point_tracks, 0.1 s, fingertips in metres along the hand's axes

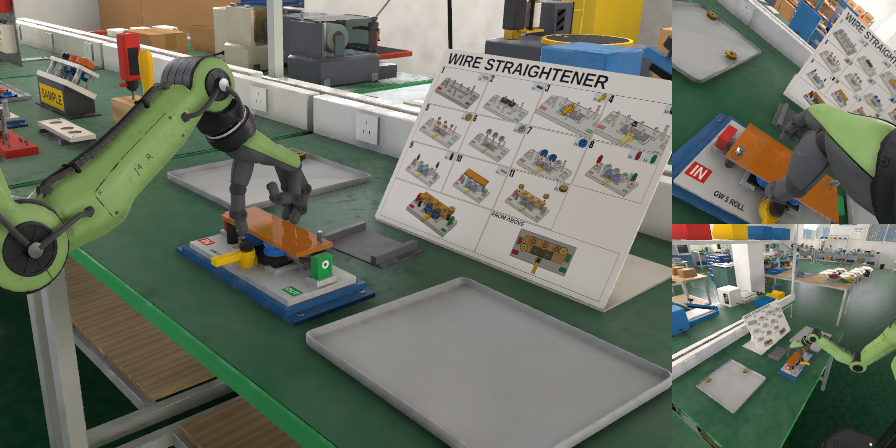R -95 -8 1017, -1 94 34, 77 -21 60, 64, tips 15 7 124, 24 86 126, 6 86 126, -10 40 66. Base. Camera 423, 1 -94 -35
0: (263.9, 131.6, 0.976)
1: (240.1, 224.0, 0.992)
2: (290.8, 211.2, 1.043)
3 thumb: (0.015, 0.007, 0.124)
4 index: (0.024, 0.086, 0.126)
5 middle: (0.006, 0.086, 0.126)
6 ring: (-0.010, 0.040, 0.066)
base: (0.000, 0.000, 0.000)

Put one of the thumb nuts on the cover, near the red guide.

0: (264.5, 113.3, 0.961)
1: (239.6, 206.9, 0.980)
2: (292.8, 194.9, 1.027)
4 index: (0.024, 0.087, 0.126)
5 middle: (0.006, 0.087, 0.126)
